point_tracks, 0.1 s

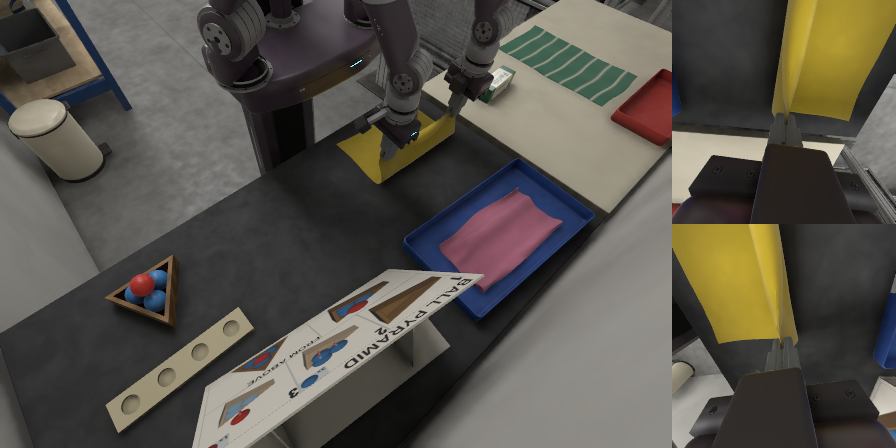R 122 -166 817, -5 47 88, 63 70 -34, 3. L 302 -293 895, -6 47 88, -63 -70 34, 3. Base. Camera 698, 0 -53 -85
0: (397.4, 114.0, 0.711)
1: (383.6, 148.9, 0.821)
2: (390.2, 155.1, 0.813)
10: (471.5, 68.6, 0.790)
11: (449.3, 106.4, 0.899)
12: (456.0, 111.6, 0.891)
base: (0.000, 0.000, 0.000)

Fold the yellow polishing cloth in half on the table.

0: (383.1, 101.4, 0.727)
1: (369.3, 135.4, 0.838)
2: (376.4, 142.5, 0.830)
10: (457.0, 57.9, 0.805)
11: (434.9, 94.5, 0.916)
12: (442.0, 100.7, 0.908)
